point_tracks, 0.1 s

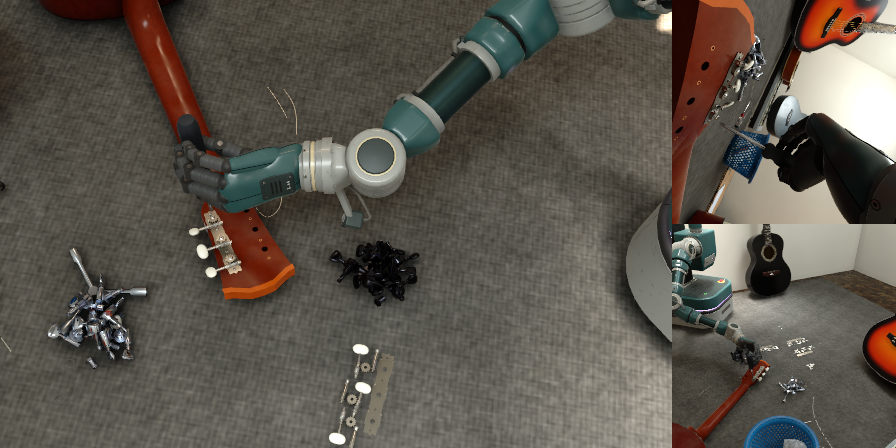R -170 -79 991, -79 -43 43, -61 63 -48, 19, tips 4 28 123, 22 60 125, 4 63 126, -14 64 123, -27 63 109. Camera 1004, 8 -46 -88
0: (270.7, 199.6, 0.940)
1: (207.3, 149.2, 1.001)
2: (185.6, 167.8, 0.982)
3: (0.004, 0.028, 0.123)
4: (0.022, 0.060, 0.125)
5: (0.004, 0.063, 0.126)
6: (-0.014, 0.064, 0.123)
7: (-0.027, 0.063, 0.109)

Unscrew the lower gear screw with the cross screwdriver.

0: (240.4, 219.3, 0.924)
1: (204.6, 154.6, 0.997)
2: (187.4, 162.1, 0.990)
3: (0.010, 0.050, 0.117)
4: (0.021, 0.051, 0.122)
5: (0.004, 0.056, 0.123)
6: (-0.013, 0.060, 0.122)
